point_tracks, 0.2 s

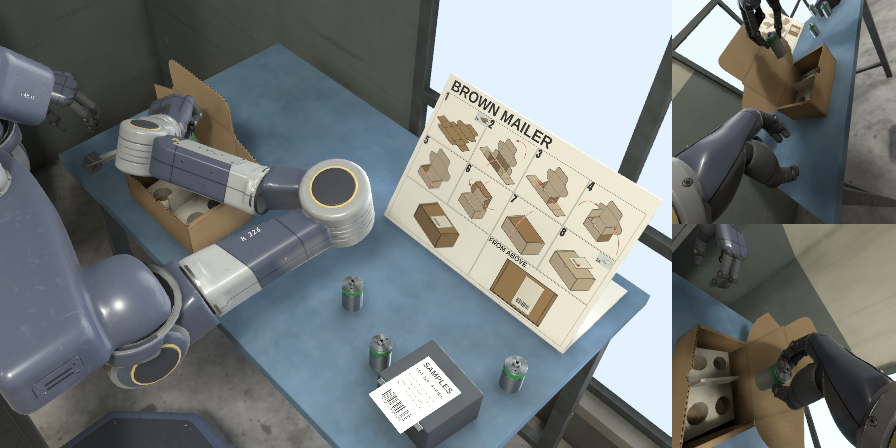R -258 -148 1281, 28 28 92, -23 -91 35, 26, tips 14 27 124, 23 70 125, 5 65 124, -10 43 56, -22 42 51. L -500 -192 1432, 20 53 82, -98 3 21, 45, tips 15 -17 125, 24 -77 125, 6 -77 126, -10 -40 66, -21 -39 60. Base. Camera 1864, 0 -67 -75
0: (150.3, 107.9, 1.171)
1: (187.6, 149.1, 1.273)
2: (183.3, 126.1, 1.289)
3: (0.014, 0.027, 0.124)
4: (0.023, 0.070, 0.125)
5: (0.005, 0.065, 0.124)
6: (-0.010, 0.043, 0.056)
7: (-0.022, 0.042, 0.051)
10: (43.3, 80.7, 1.333)
11: (60.4, 124.7, 1.439)
12: (91.0, 122.7, 1.424)
13: (0.015, -0.017, 0.125)
14: (0.024, -0.077, 0.125)
15: (0.006, -0.077, 0.126)
16: (-0.010, -0.040, 0.066)
17: (-0.021, -0.039, 0.060)
base: (0.000, 0.000, 0.000)

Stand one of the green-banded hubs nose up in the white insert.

0: (141.1, 109.8, 1.215)
1: (177.0, 144.3, 1.321)
2: (173.5, 129.3, 1.331)
3: (0.017, 0.065, 0.107)
4: (0.020, 0.047, 0.117)
5: (0.006, 0.051, 0.117)
6: (-0.010, 0.042, 0.056)
7: (-0.021, 0.041, 0.052)
10: (43.1, 80.7, 1.332)
11: (60.3, 124.6, 1.438)
12: (90.9, 122.7, 1.424)
17: (-0.021, -0.039, 0.059)
